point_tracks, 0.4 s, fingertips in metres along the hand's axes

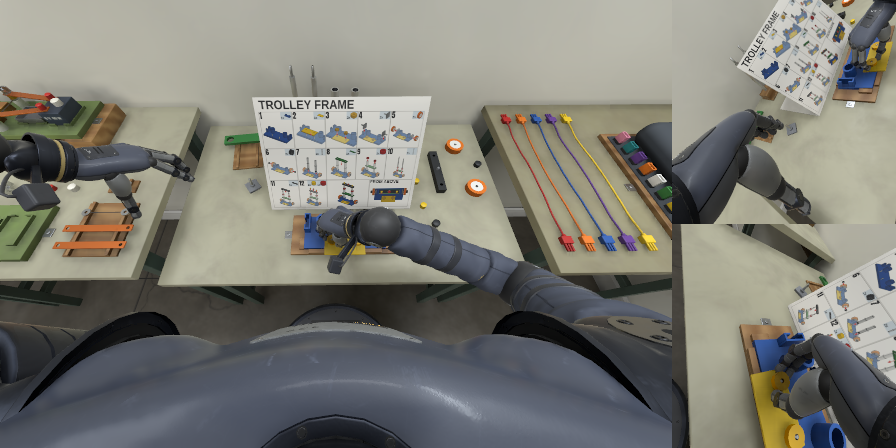R -10 42 616, 0 45 89, -75 -59 30, 22, tips 13 28 124, 24 66 125, 6 64 125, -9 40 60, -21 40 54. L -351 -61 467, 0 45 89, -64 69 -35, 96, tips 15 12 123, 21 -106 124, 4 -106 125, -13 -107 122, -28 -104 102. Base. Head 0 63. Camera 612, 0 -45 -89
0: (330.8, 217.3, 0.509)
1: (337.2, 243.4, 0.610)
2: (325.6, 233.9, 0.622)
3 thumb: (0.013, 0.028, 0.124)
4 index: (0.024, 0.066, 0.125)
5 middle: (0.006, 0.064, 0.125)
6 ring: (-0.009, 0.040, 0.060)
7 little: (-0.021, 0.040, 0.054)
10: (110.1, 149.0, 0.361)
11: (134.7, 212.1, 0.447)
12: (186.4, 175.2, 0.488)
13 thumb: (0.015, 0.012, 0.123)
14 index: (0.021, -0.106, 0.124)
15 middle: (0.004, -0.106, 0.125)
16 ring: (-0.013, -0.107, 0.122)
17 little: (-0.028, -0.104, 0.102)
base: (0.000, 0.000, 0.000)
head: (-0.001, 1.100)

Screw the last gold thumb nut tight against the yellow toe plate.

0: (330.3, 216.6, 0.511)
1: (340.6, 238.0, 0.618)
2: (322.2, 238.5, 0.618)
3 thumb: (0.014, 0.024, 0.124)
4 index: (0.023, 0.069, 0.125)
5 middle: (0.006, 0.068, 0.124)
6 ring: (-0.009, 0.040, 0.061)
7 little: (-0.021, 0.040, 0.055)
10: (110.8, 148.6, 0.361)
11: (135.1, 211.7, 0.448)
12: (186.8, 175.0, 0.488)
